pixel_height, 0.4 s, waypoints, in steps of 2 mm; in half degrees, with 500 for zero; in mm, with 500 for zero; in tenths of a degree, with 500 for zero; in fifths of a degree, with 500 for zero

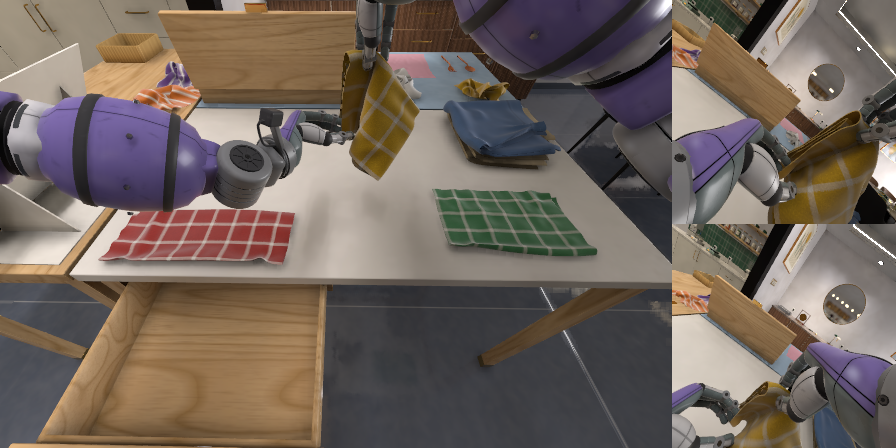R 46 140 441, -1 97 26, -6 -26 96, 1, tips 14 42 122, 21 57 125, 4 57 125, -13 53 121. L 12 255 440, 90 24 37, 38 0 -93, 23, tips 15 -28 124, 21 -66 125, 4 -66 125, -13 -66 122. Base. Head 0 50. Camera 1252, 0 77 64, 100 0 0

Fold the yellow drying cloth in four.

R366058556500500500499t502511496i499489496m500496498r500500501 L343128498499500501495t501494499i500503499m500502499r500505500 E501499
